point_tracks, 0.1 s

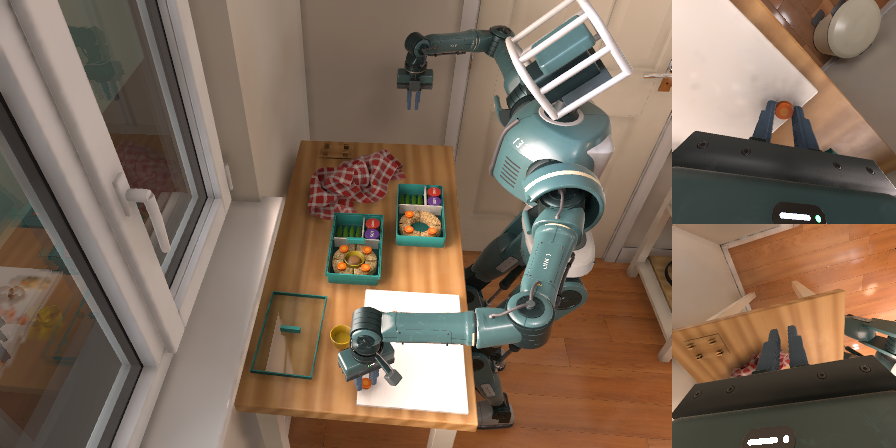R 251 -387 1746, 3 71 70, 99 5 -10, 13. L 65 348 1183, 3 72 70, -92 29 -27, 24. Base. Camera 1099, -3 -72 -70
0: (414.4, 70.9, 1.662)
1: (406.8, 104.3, 1.748)
2: (416.8, 104.6, 1.744)
10: (365.3, 350.4, 1.099)
11: (355.5, 384.0, 1.177)
12: (373.5, 376.6, 1.189)
base: (0.000, 0.000, 0.000)

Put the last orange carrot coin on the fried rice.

10: (365.3, 349.9, 1.098)
11: (356.1, 383.4, 1.176)
12: (373.0, 376.4, 1.187)
